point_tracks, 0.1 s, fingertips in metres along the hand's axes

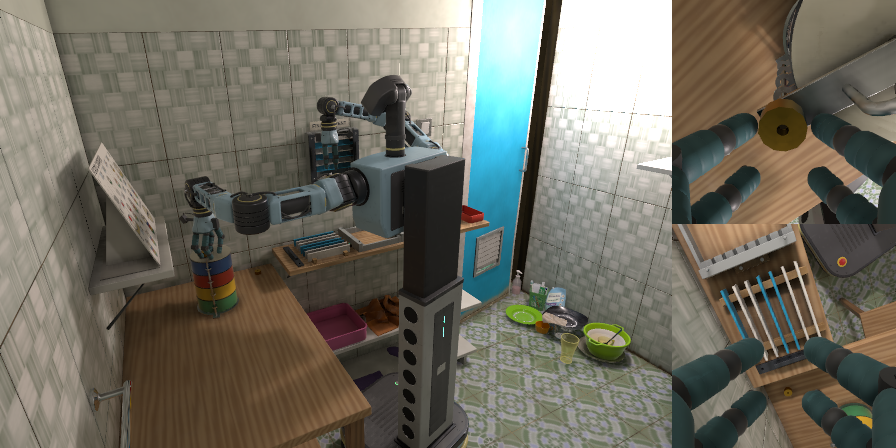R -20 -235 1599, 5 93 36, 8 36 -93, 22, tips 19 -19 131, 19 19 131, -19 19 131, -19 -19 131. L -416 94 1346, 5 93 36, 31 -36 88, 30, tips 19 23 131, 19 -23 131, -19 -23 131, -19 23 131. Base. Camera 817, -5 -93 -37
0: (328.2, 132.3, 1.556)
1: (329.5, 162.0, 1.619)
2: (330.2, 164.4, 1.580)
3 thumb: (0.019, -0.019, 0.131)
4 index: (0.019, 0.019, 0.131)
5 middle: (-0.019, 0.019, 0.131)
6 ring: (-0.019, -0.019, 0.131)
10: (203.2, 217.3, 1.302)
11: (213.5, 248.1, 1.368)
12: (204.7, 254.5, 1.324)
13 thumb: (0.019, 0.023, 0.131)
14 index: (0.019, -0.023, 0.131)
15 middle: (-0.019, -0.023, 0.131)
16 ring: (-0.019, 0.023, 0.131)
base: (0.000, 0.000, 0.000)

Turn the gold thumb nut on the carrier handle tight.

0: (328.2, 132.3, 1.556)
1: (329.5, 162.0, 1.619)
2: (330.2, 164.4, 1.579)
3 thumb: (0.019, -0.020, 0.131)
6 ring: (-0.019, -0.020, 0.131)
10: (203.4, 217.1, 1.304)
11: (213.2, 247.8, 1.370)
12: (205.6, 254.3, 1.325)
13 thumb: (0.019, 0.024, 0.131)
